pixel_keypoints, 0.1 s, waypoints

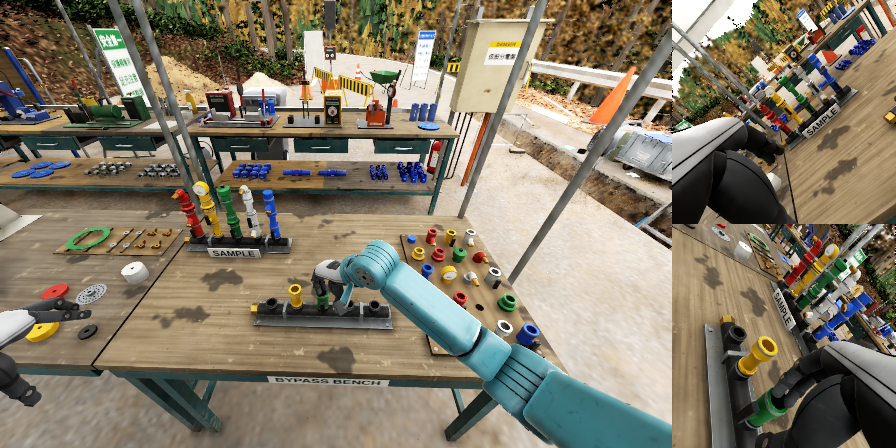R -18 178 618, -4 77 64, -67 -49 56, 38, tips 15 20 125, 24 74 126, 6 73 125. L -431 198 382, -1 60 80, 3 80 -60, 96, tips 15 12 123, 21 -106 124, 4 -106 125. Base. Head -8 38. Camera 620, 0 -79 -61

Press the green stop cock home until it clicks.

R514544483521610474502585485t500499500i500500500m500502501 L139657502196756501245631501 B500500500 E504500
